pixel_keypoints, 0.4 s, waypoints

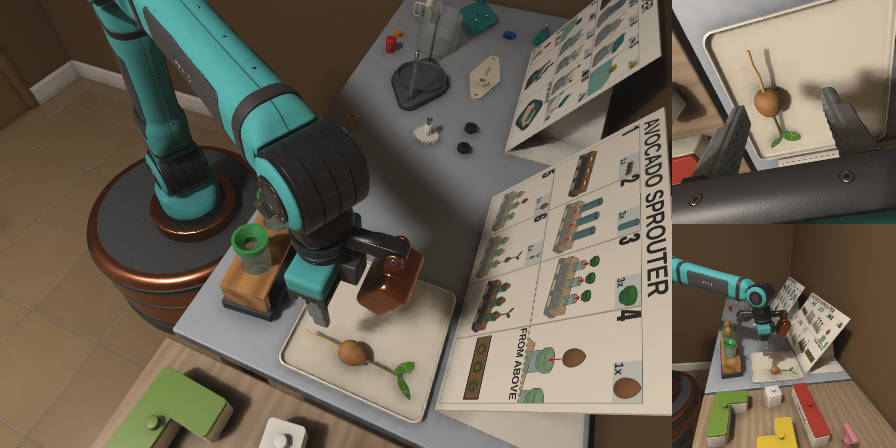R -4 96 550, 8 62 78, 41 -73 55, 61. Camera 1474, 1 -60 -80

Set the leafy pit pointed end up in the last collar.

R542629500510718511532638511
